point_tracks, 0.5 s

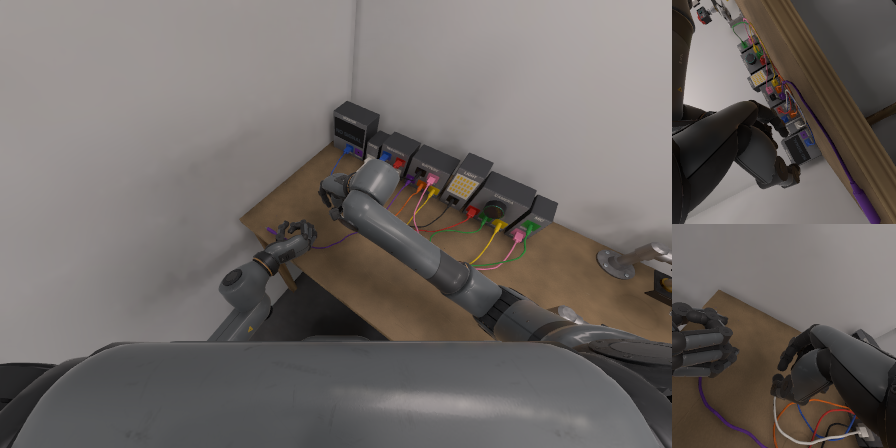R -9 -49 625, -6 50 87, -57 -73 38, 0, tips 22 34 118, 24 55 114, 6 42 88, -12 33 68. L -108 0 625, -6 -73 68, -100 6 -2, 25, tips 18 -16 122, 26 -75 119, 6 -39 91, -13 -39 66. Base. Head 0 58. Camera 1414, 0 -53 -85
0: (333.9, 176.2, 0.522)
1: (333.7, 207.9, 0.622)
2: (329.7, 202.8, 0.629)
3: (0.022, 0.034, 0.118)
4: (0.024, 0.055, 0.114)
5: (0.006, 0.042, 0.088)
6: (-0.012, 0.033, 0.068)
10: (293.3, 259.2, 0.544)
11: (288.3, 223.5, 0.625)
12: (304.3, 222.6, 0.626)
13: (0.018, -0.016, 0.122)
14: (0.026, -0.075, 0.119)
15: (0.006, -0.039, 0.091)
16: (-0.013, -0.039, 0.066)
base: (0.000, 0.000, 0.000)
head: (-0.001, 1.014)

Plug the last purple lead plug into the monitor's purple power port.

0: (333.9, 176.1, 0.521)
1: (333.8, 207.9, 0.621)
2: (329.6, 202.7, 0.629)
3: (0.020, 0.031, 0.120)
4: (0.024, 0.057, 0.117)
5: (0.006, 0.042, 0.092)
6: (-0.013, 0.033, 0.067)
10: (291.2, 246.6, 0.526)
11: (282.9, 224.5, 0.627)
12: (293.7, 219.5, 0.627)
13: (0.018, -0.025, 0.108)
14: (0.026, -0.066, 0.109)
15: (0.006, -0.044, 0.075)
16: (-0.013, -0.040, 0.067)
